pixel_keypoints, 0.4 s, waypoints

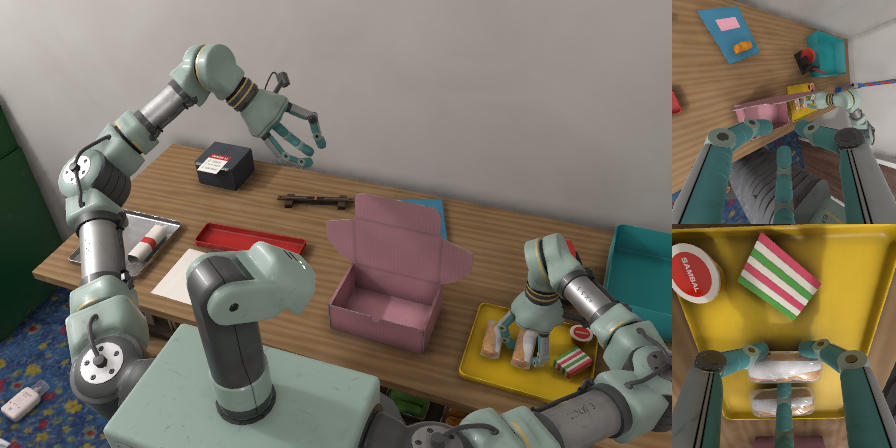R 379 242 1234, 6 77 64, -81 41 -42, 44, tips 0 -29 146, 25 13 146, -28 17 147. L -48 -138 1192, 73 57 38, 68 -60 -42, 30, tips 0 23 147, 20 -12 147, -20 -11 146. Base. Camera 1017, -5 -77 -64

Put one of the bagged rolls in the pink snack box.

R698585472700643469682662475t500504499i493500498m510494497 L425329500482378501466401499t500501500i500500499m500500500 B500500500
